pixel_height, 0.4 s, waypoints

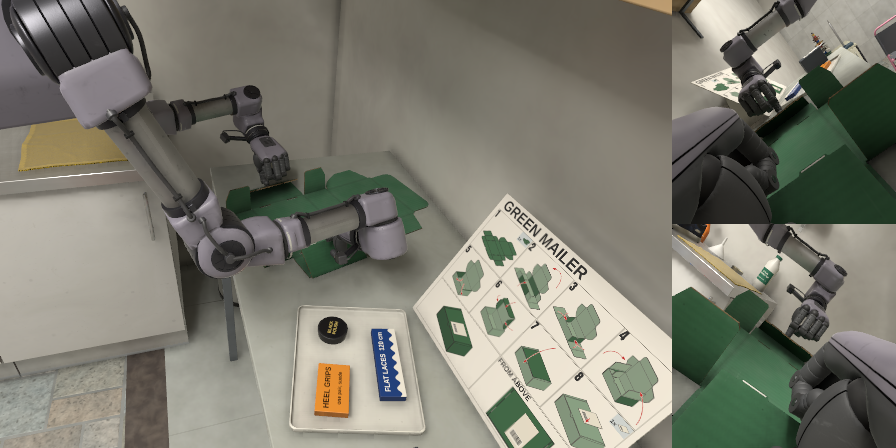R 25 689 866, -23 91 35, -49 -42 76, 9, tips 16 19 108, 22 42 64, 5 44 74, -11 40 66, -27 38 60. L -126 689 1097, 23 91 -35, -50 42 76, 9, tips 15 -19 108, 22 -41 64, 5 -44 74, -11 -40 66, -27 -38 60. Base. Camera 722, 4 59 81, 100 -7 0

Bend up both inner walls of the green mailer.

R336259019500500500501t500500500i500500500m500500500r500500500l500500499 L263183019500500500501t500500500i500501500m500500501r500500500l500501500
